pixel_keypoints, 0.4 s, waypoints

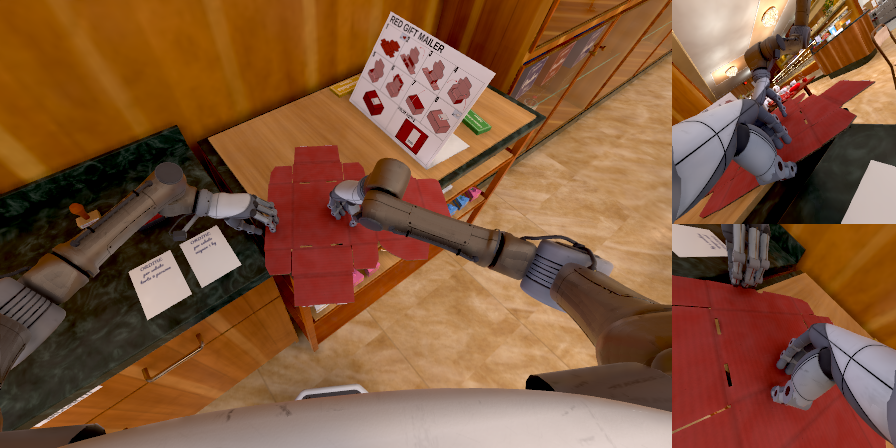R 26 -16 831, 4 59 81, -72 -54 43, 27, tips 15 28 134, 24 71 134, 6 71 134, -11 74 131. L -186 12 803, 46 46 76, -89 31 35, 29, tips 15 -28 135, 25 -73 135, 7 -74 135, -11 -74 131. Base. Head -6 56. Camera 712, 0 -56 -83

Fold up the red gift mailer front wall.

R508452518517504513502488518t500500500i501505503m501505502r500500500 L398475515424513511436505515t500501500i500500500m500500500r500500500 B500500500
